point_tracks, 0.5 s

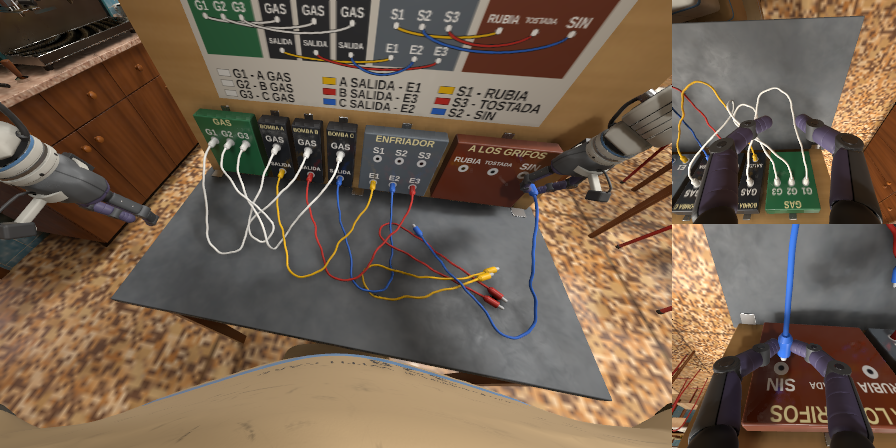R 479 -84 538, 4 30 95, -99 -13 8, 9, tips 0 -12 145, 0 14 146. L -363 -10 409, 4 40 91, -99 -14 10, 27, tips 0 22 146, 0 -22 146. Base. Head 0 54. Camera 567, 0 -58 -81
0: (585.6, 159.9, 0.424)
1: (540.8, 188.8, 0.537)
2: (527.8, 187.4, 0.539)
3: (0.000, -0.012, 0.145)
4: (0.000, 0.014, 0.146)
10: (60.3, 179.5, 0.300)
11: (125.1, 215.9, 0.412)
12: (148.0, 219.3, 0.407)
13: (0.000, 0.022, 0.146)
14: (0.000, -0.022, 0.146)
base: (0.000, 0.000, 0.000)
head: (-0.001, 0.943)

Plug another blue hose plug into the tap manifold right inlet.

0: (578.5, 157.4, 0.439)
1: (534.7, 185.5, 0.553)
2: (526.1, 184.6, 0.554)
3: (0.000, 0.003, 0.138)
4: (0.000, -0.012, 0.133)
10: (60.0, 179.4, 0.299)
11: (124.9, 215.9, 0.411)
12: (147.9, 219.3, 0.407)
head: (-0.002, 0.942)
